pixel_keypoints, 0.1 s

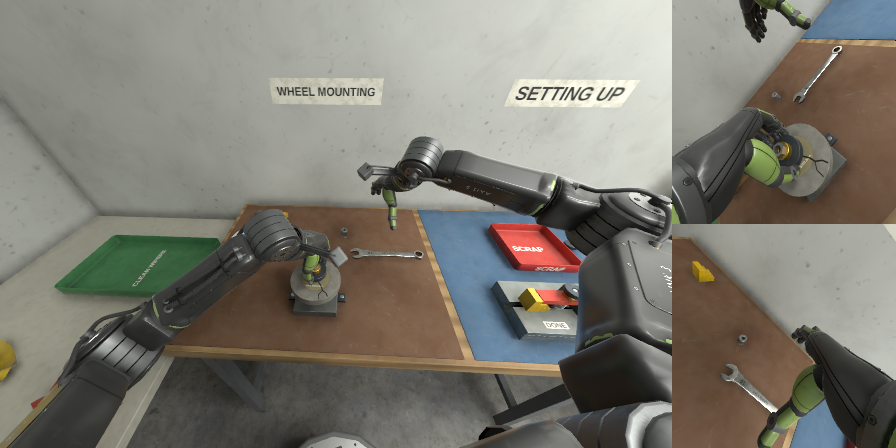R 130 -36 622, 0 77 64, -14 -64 76, 96, tips 15 -34 109, 21 127 109, 4 128 110, -13 129 106, -30 123 87. L -47 109 536, -1 77 64, -36 60 -72, 47, tips 16 -16 124, 21 -78 125, 4 -79 126, -13 -71 122, -27 -73 110. Base. Head -15 40. Camera 1432, 0 -76 -65

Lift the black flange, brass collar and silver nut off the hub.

R552420500552499500540462500t500499499i500500500m500499500r500500500l500501499 L475496460473567475483543458t501478496i499512498m500510497r500500500l500500500 B500500500
